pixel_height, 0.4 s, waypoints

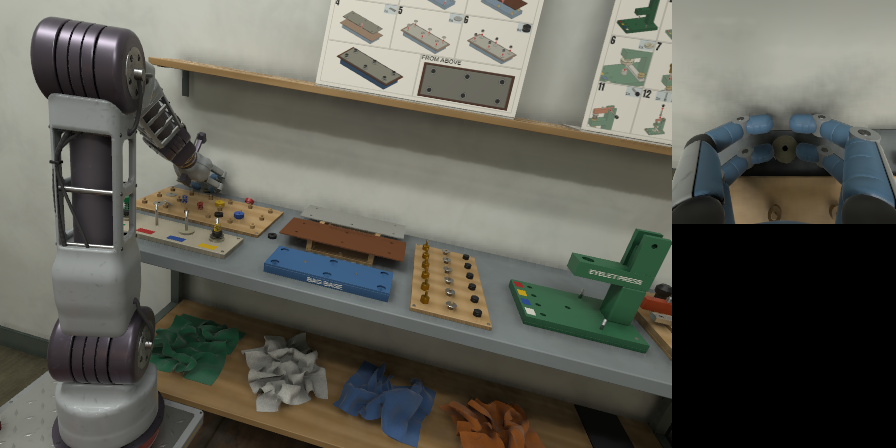R -310 362 1097, 16 62 77, 98 0 -20, 14, tips 18 -17 129, 18 13 128, -18 20 131, -18 -19 131. Base. Camera 379, 6 36 93, 99 -15 0

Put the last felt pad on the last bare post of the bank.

R202175047492483499504t500500501i500505502m500496499r500502499 B500500500
